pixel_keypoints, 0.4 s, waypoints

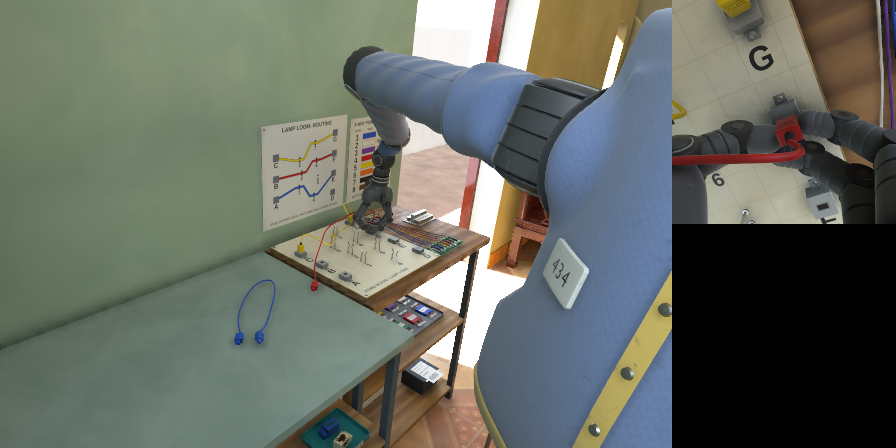R 126 20 1614, -11 89 45, 93 -7 36, 0, tips 0 -12 156, 15 19 159, -15 -2 157. Base. Camera 684, 5 -92 -40

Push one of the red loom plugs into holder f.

R540463502532509501537509501t500512494i500487495m500493495 B500500500
